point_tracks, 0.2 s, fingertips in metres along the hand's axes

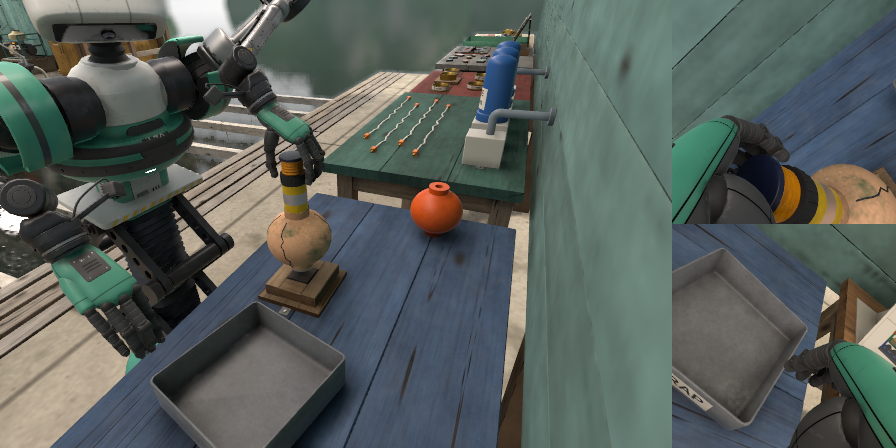R -318 153 585, -3 83 56, 86 30 -41, 96, tips 15 -12 123, 21 106 124, 4 106 125, -13 107 122, -28 104 102. L -89 -99 760, 3 84 54, -92 -19 35, 66, tips 15 -6 124, 21 -87 125, 4 -87 125, -12 -88 122, -27 -88 109. Base. Camera 1335, -3 -85 -53
0: (105.0, 262.2, 0.517)
1: (106.6, 306.9, 0.608)
2: (154.4, 337.8, 0.561)
3 thumb: (0.015, -0.012, 0.123)
4 index: (0.021, 0.106, 0.124)
5 middle: (0.004, 0.106, 0.125)
6 ring: (-0.013, 0.107, 0.122)
7 little: (-0.028, 0.104, 0.102)
10: (284.9, 114.2, 0.696)
11: (272.6, 170.6, 0.775)
12: (310.0, 176.8, 0.745)
13 thumb: (0.015, -0.006, 0.124)
14 index: (0.021, -0.087, 0.125)
15 middle: (0.004, -0.087, 0.125)
16 ring: (-0.012, -0.088, 0.122)
17 little: (-0.027, -0.088, 0.109)
base: (0.000, 0.000, 0.000)

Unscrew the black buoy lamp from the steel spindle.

0: (105.3, 262.2, 0.517)
1: (106.8, 307.0, 0.608)
2: (154.5, 337.9, 0.561)
10: (285.5, 114.1, 0.697)
11: (279.8, 167.1, 0.790)
12: (303.5, 180.5, 0.733)
14 index: (0.021, -0.088, 0.125)
17 little: (-0.027, -0.090, 0.109)
